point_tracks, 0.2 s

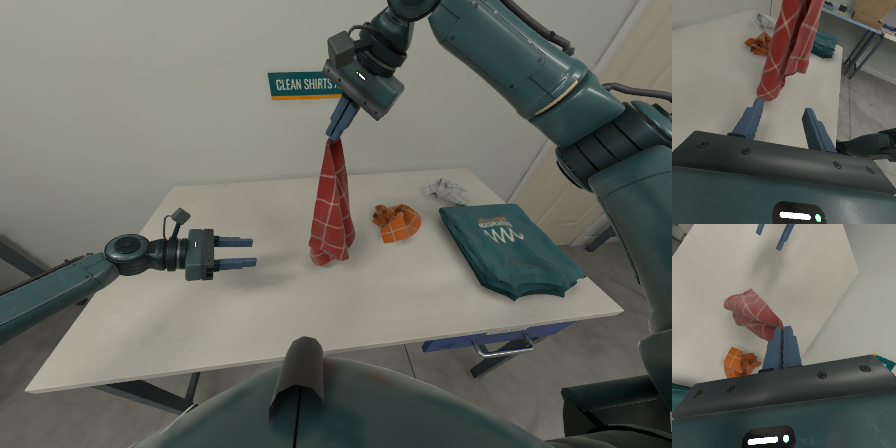R -2 -169 406, -45 48 75, -76 -64 -5, 2. L -204 66 525, 85 4 52, 39 61 -69, 54. Base. Head -7 43. Camera 1381, 0 -73 -68
0: (372.0, 62.7, 0.316)
1: (338.5, 133.9, 0.407)
2: (329.3, 125.9, 0.406)
10: (186.5, 252.6, 0.463)
11: (249.9, 262.7, 0.499)
12: (246.0, 240.5, 0.550)
base: (0.000, 0.000, 0.000)
head: (-0.119, 0.750)

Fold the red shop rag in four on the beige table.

0: (372.0, 62.6, 0.316)
1: (338.2, 133.6, 0.407)
2: (329.7, 126.2, 0.406)
10: (199.9, 237.8, 0.499)
11: (256.6, 252.0, 0.524)
12: (256.2, 231.4, 0.575)
head: (-0.120, 0.750)
